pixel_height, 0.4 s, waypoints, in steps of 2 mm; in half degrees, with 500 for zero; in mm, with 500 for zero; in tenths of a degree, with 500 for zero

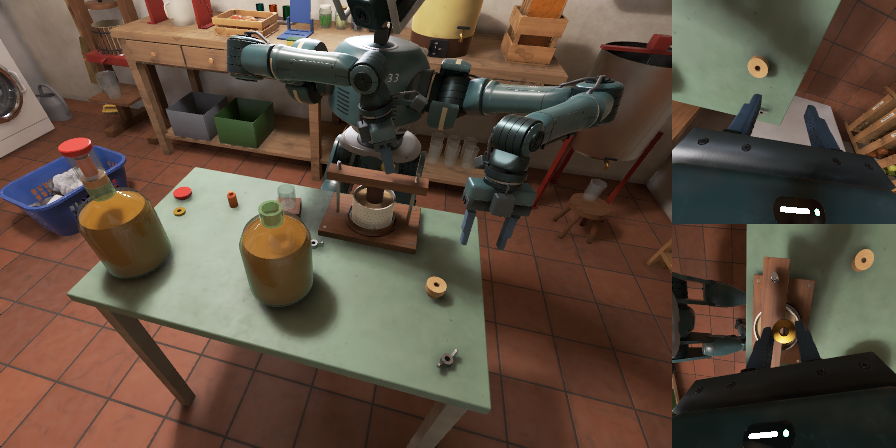R 126 420 643, 29 96 2, 6 0 -100, 31. L 301 472 453, -4 97 -24, 99 0 -17, 60. Base. Camera 1400, 1 69 72, 100 -2 0

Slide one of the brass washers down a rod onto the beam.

R407164488500498499470 L482239464 B500500500
